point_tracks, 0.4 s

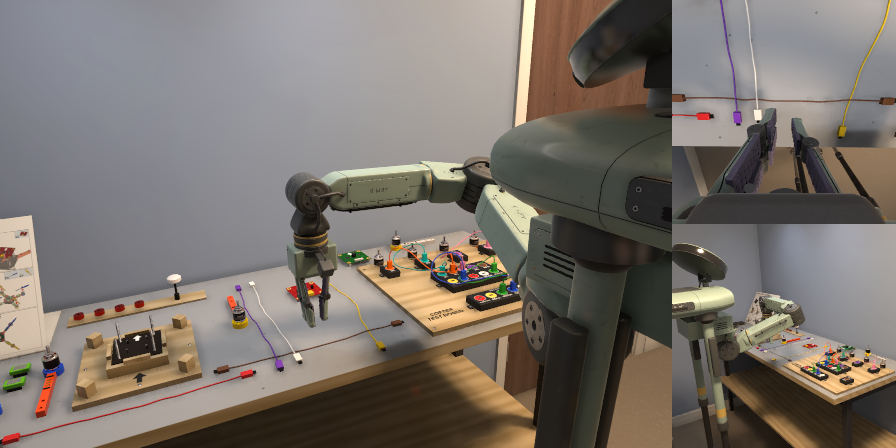R -40 176 912, 5 94 33, 92 -17 36, 19. Base. Camera 539, -5 -95 -31
0: (311.1, 256.2, 0.872)
1: (305.7, 313.9, 0.905)
2: (324.1, 309.2, 0.919)
base: (0.000, 0.000, 0.000)

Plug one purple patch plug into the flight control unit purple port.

0: (270.8, 279.1, 0.859)
1: (266.7, 337.4, 0.890)
2: (286.0, 332.3, 0.904)
